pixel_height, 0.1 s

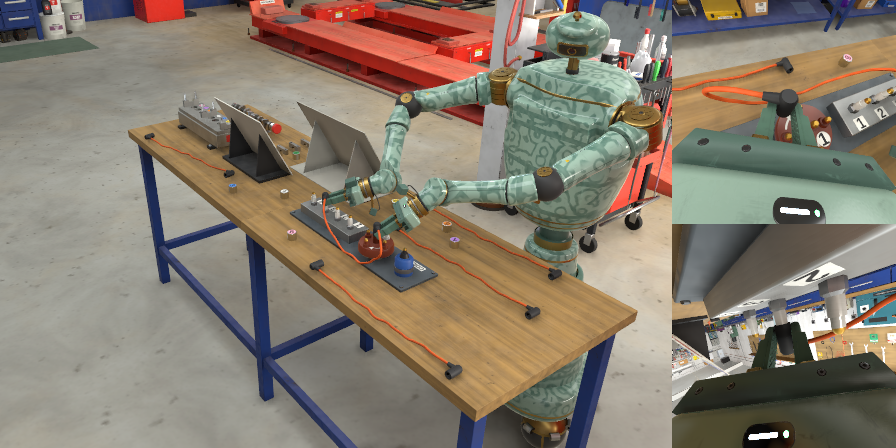R -30 952 1889, -94 34 2, -3 -1 -100, 21. L 123 923 1625, -81 58 -7, -7 2 100, 21. Base. Camera 1038, 0 48 88, 100 0 0

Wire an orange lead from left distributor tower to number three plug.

R326199085500500500490 L378231114500500500479 B500500500
